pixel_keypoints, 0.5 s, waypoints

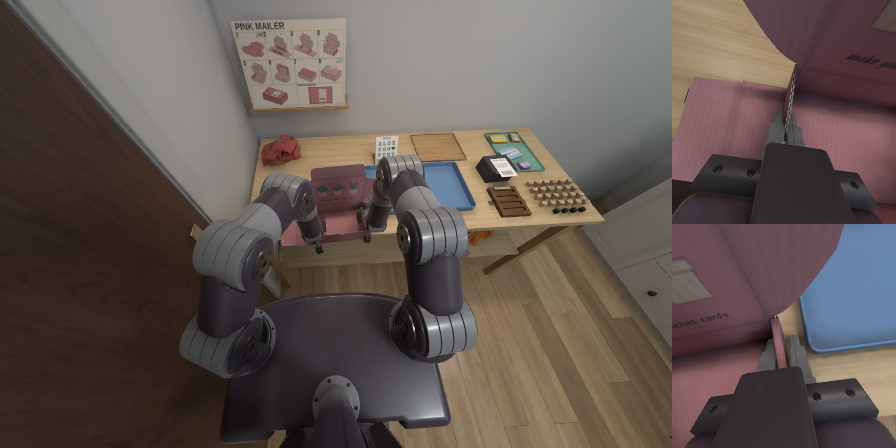R 124 -57 962, -3 -24 97, 100 -9 1, 19. L -94 -3 944, -8 -12 99, 99 -9 7, 7. Base. Camera 1623, 0 -53 -85

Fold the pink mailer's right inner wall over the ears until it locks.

R533490515525482513531481513 L476505508478499507475500507 B500500500
